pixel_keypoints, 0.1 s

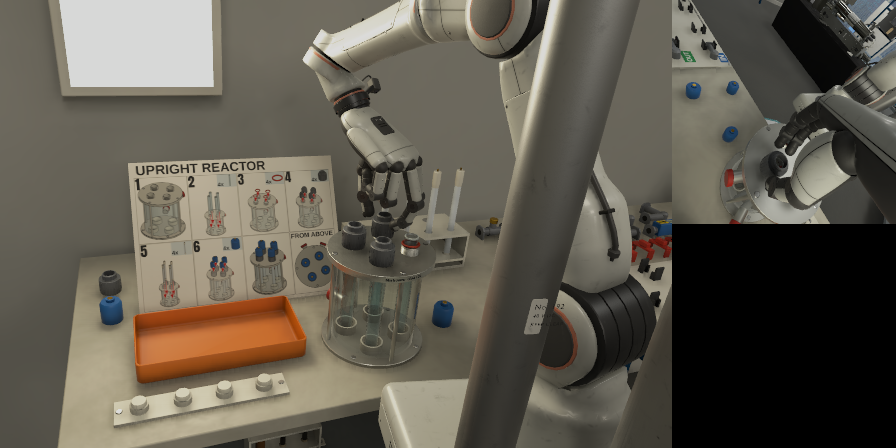R 89 -20 1015, -8 90 42, 76 33 -56, 46, tips 21 32 177, 34 100 178, 9 100 178, -14 57 92, -30 55 83. Base. Camera 642, 7 -90 -42

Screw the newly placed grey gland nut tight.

R554390499528478488566487510t500500500i500500500m500500500r500500502l500501501
